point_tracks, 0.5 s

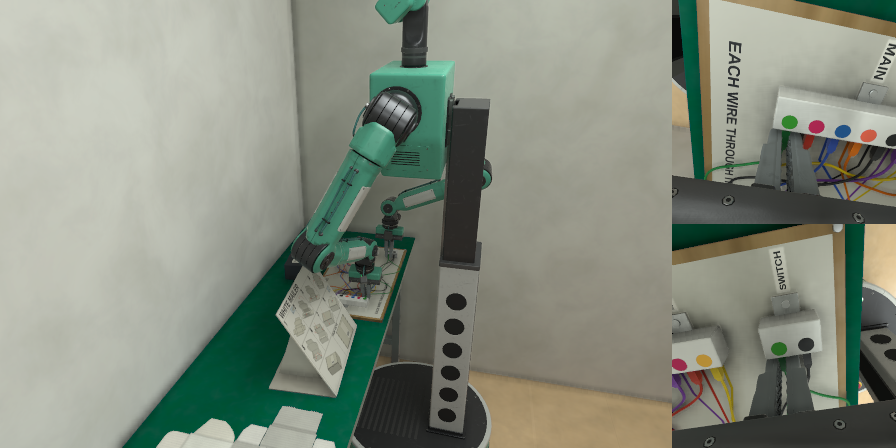R 221 127 2076, -1 96 29, 96 9 -26, 6. L 110 259 1790, 7 85 53, -96 -9 26, 6. Base. Camera 990, -3 -91 -41
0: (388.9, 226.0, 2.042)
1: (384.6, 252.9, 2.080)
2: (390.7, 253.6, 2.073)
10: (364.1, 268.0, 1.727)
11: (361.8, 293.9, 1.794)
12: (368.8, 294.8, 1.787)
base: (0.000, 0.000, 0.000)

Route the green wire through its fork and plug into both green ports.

0: (389.2, 225.4, 2.047)
1: (385.6, 252.1, 2.087)
2: (390.3, 252.7, 2.082)
10: (363.4, 270.0, 1.715)
11: (361.6, 296.6, 1.780)
12: (367.0, 297.3, 1.774)
base: (0.000, -0.001, -0.001)
